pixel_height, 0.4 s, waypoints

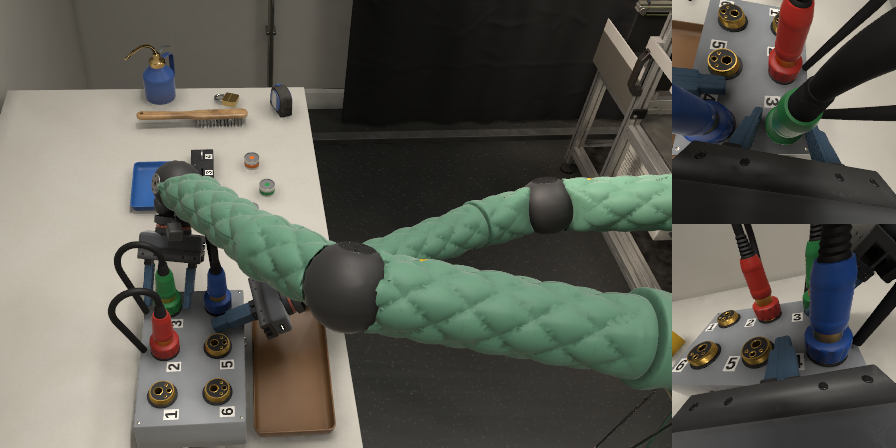R -126 1090 820, -91 33 -25, -27 0 96, 0. L -222 1081 861, -4 75 -66, -100 0 6, 59. Camera 1183, 5 71 70, 100 -8 0

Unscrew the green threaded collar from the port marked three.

R219324090500500499500 L167299103501500501460
